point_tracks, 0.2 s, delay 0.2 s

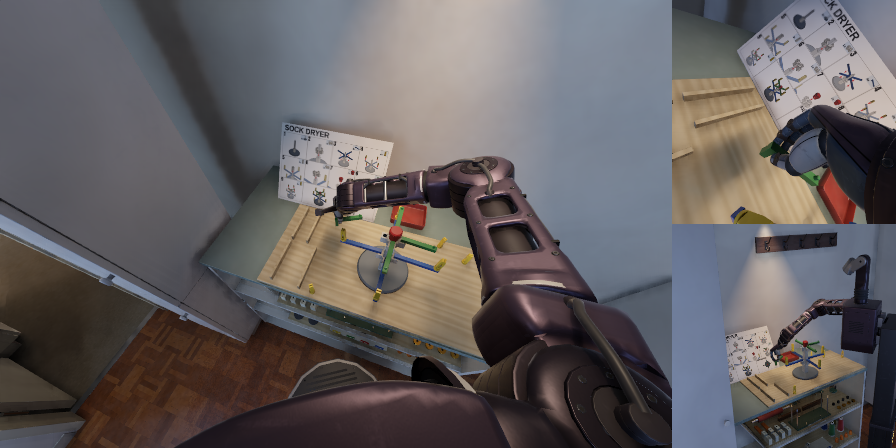R 12 -19 730, 2 66 75, -14 -74 65, 7, tips 13 29 104, 21 48 105, 6 48 105, -8 36 47, -18 35 43. Base. Camera 711, 0 -60 -80
0: (338.1, 188.9, 0.640)
1: (339.2, 220.3, 0.722)
2: (338.0, 214.4, 0.739)
3: (0.013, 0.029, 0.104)
4: (0.021, 0.048, 0.105)
5: (0.006, 0.048, 0.105)
6: (-0.008, 0.036, 0.047)
7: (-0.018, 0.035, 0.043)
base: (0.000, 0.000, 0.000)

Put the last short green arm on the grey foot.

0: (339.6, 180.4, 0.604)
1: (347.3, 215.4, 0.678)
2: (343.3, 212.4, 0.691)
3: (0.015, 0.048, 0.096)
4: (0.018, 0.039, 0.102)
5: (0.005, 0.039, 0.100)
6: (-0.008, 0.035, 0.047)
7: (-0.018, 0.034, 0.044)
